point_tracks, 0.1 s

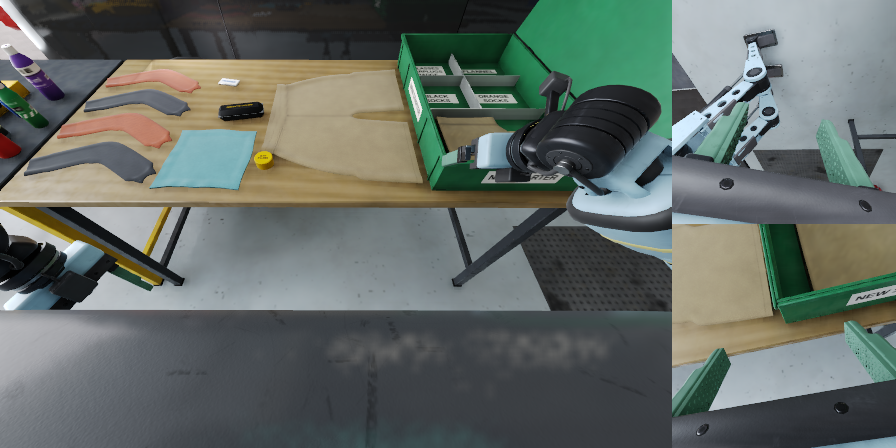R 274 -122 462, 1 -13 99, 100 0 -1, 110. L -370 144 426, 33 61 72, 37 -78 50, 66. Base. Head 0 58. Camera 520, 0 -53 -85
0: (526.2, 148.6, 0.343)
1: (443.7, 159.6, 0.462)
2: (511.8, 159.4, 0.461)
10: (45.8, 272.5, 0.339)
11: (145.0, 282.2, 0.447)
12: (105.8, 328.4, 0.404)
base: (0.000, 0.000, 0.000)
head: (0.002, 1.010)

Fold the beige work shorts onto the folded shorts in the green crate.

0: (526.2, 148.5, 0.343)
1: (443.7, 159.5, 0.462)
2: (511.8, 159.3, 0.461)
10: (45.6, 267.0, 0.341)
11: (151.5, 276.9, 0.446)
12: (97.9, 334.3, 0.392)
